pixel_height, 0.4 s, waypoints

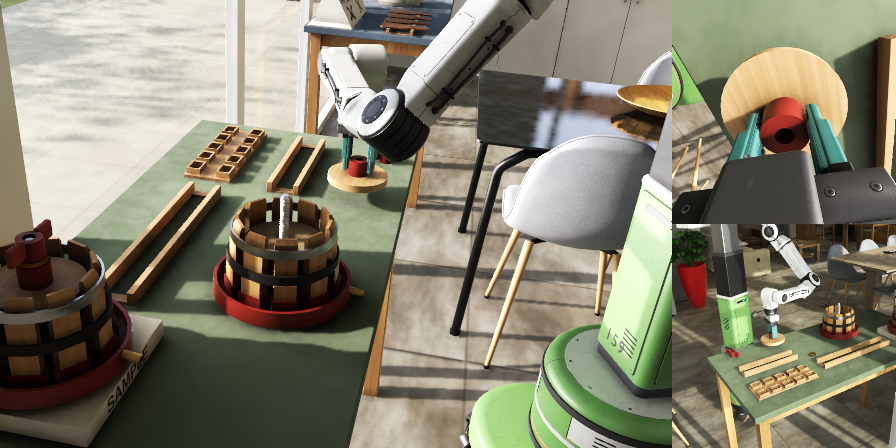R 90 613 1445, 0 100 0, -96 0 27, 44. Base. Camera 692, 3 47 88, 100 -7 0

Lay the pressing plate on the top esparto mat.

R342148160500500500490 B500500500
